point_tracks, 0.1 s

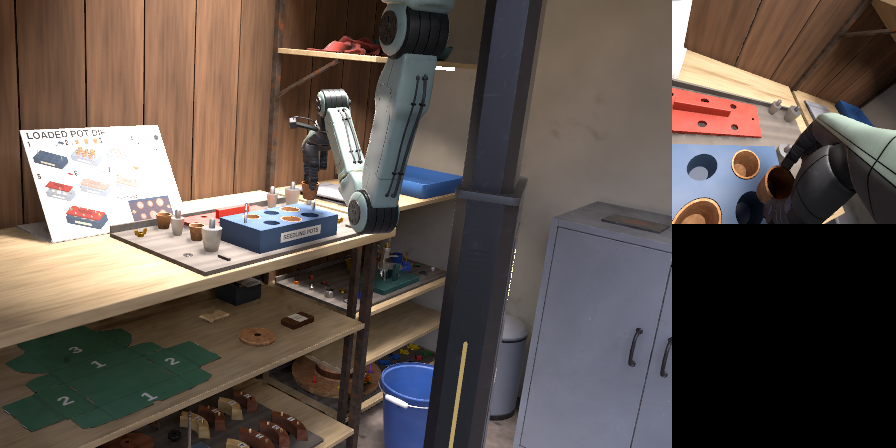R -72 -121 1849, -8 96 26, -20 -27 94, 27, tips 19 23 149, 20 87 150, 8 52 85, -13 49 75. Base. Camera 528, 8 -96 -25
0: (312.5, 137.5, 1.818)
1: (310.9, 181.8, 1.827)
2: (308.1, 178.2, 1.872)
3: (0.019, 0.023, 0.149)
4: (0.020, 0.087, 0.150)
5: (0.008, 0.052, 0.085)
6: (-0.013, 0.049, 0.075)
base: (0.000, 0.000, 0.000)

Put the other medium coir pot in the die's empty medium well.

0: (313.3, 146.5, 1.813)
1: (311.6, 190.8, 1.823)
2: (309.0, 187.4, 1.864)
3: (0.019, 0.025, 0.149)
4: (0.020, 0.085, 0.149)
5: (0.008, 0.052, 0.086)
base: (0.000, 0.000, -0.001)
